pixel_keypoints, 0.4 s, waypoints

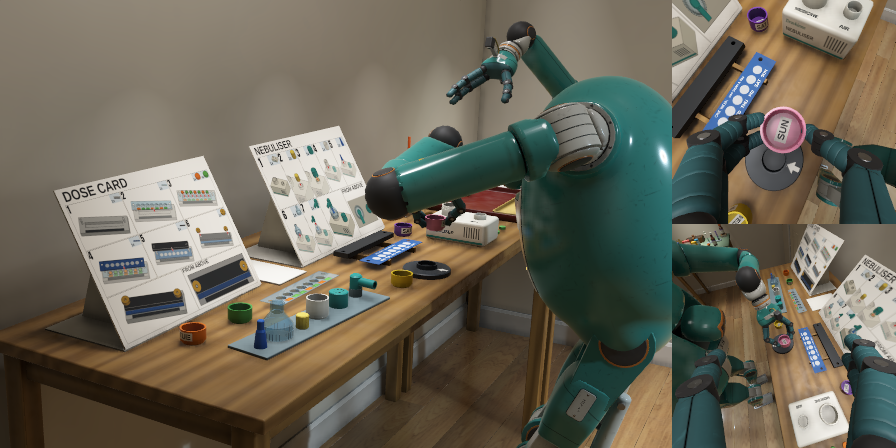R 340 -303 2071, -53 72 -45, -74 -13 66, 126, tips 0 -75 146, 12 74 147, -12 74 147. L 228 -11 1990, 0 68 73, 99 7 -7, 38, tips 0 28 145, 12 -28 146, -12 -27 146. Base. Camera 602, 3 -97 -25

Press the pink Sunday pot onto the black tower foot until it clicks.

R663262500667311500616308500 L592471470601530470581526471t500471488i500523493m500523493
